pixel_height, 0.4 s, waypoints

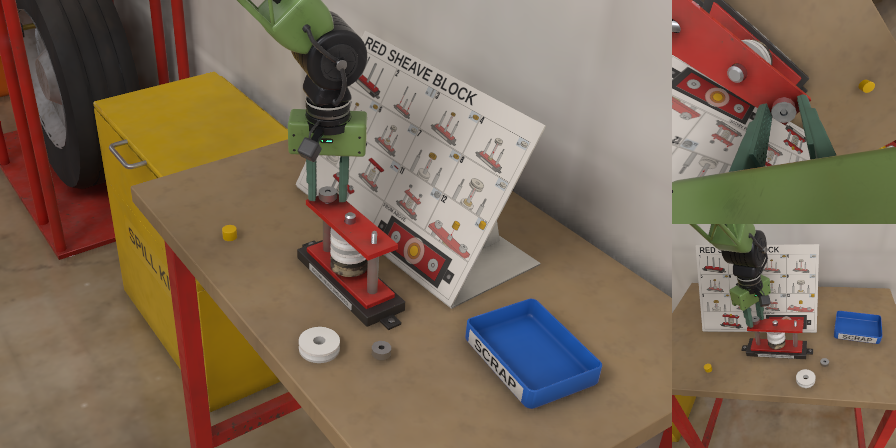R -8 732 1131, 0 100 0, -100 0 6, 35. Base. Camera 857, 0 57 82, 100 -1 0

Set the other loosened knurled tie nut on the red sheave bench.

R327197125500511500465 B500500500
